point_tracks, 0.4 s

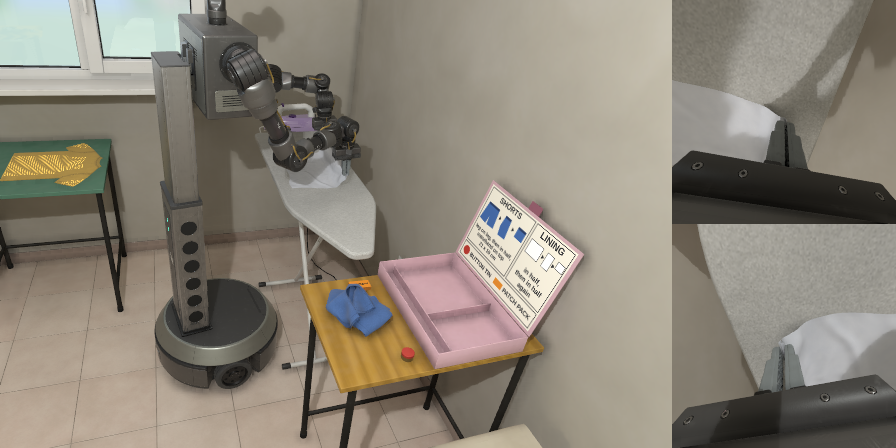R 41 -221 2080, -3 82 57, -95 15 -26, 5. L -54 -395 2338, 0 83 56, 95 -17 26, 2. Base. Camera 1049, 9 -84 -53
0: (345.7, 145.6, 2.011)
1: (347.4, 170.8, 2.084)
2: (341.8, 171.6, 2.077)
10: (323.5, 117.0, 2.270)
11: (325.9, 140.5, 2.341)
12: (321.6, 141.0, 2.335)
base: (0.000, 0.000, 0.000)

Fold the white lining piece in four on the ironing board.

0: (335.2, 141.1, 1.981)
1: (339.7, 165.4, 2.059)
2: (335.2, 166.5, 2.055)
10: (313.0, 112.3, 2.245)
11: (318.3, 135.6, 2.316)
12: (314.3, 136.5, 2.313)
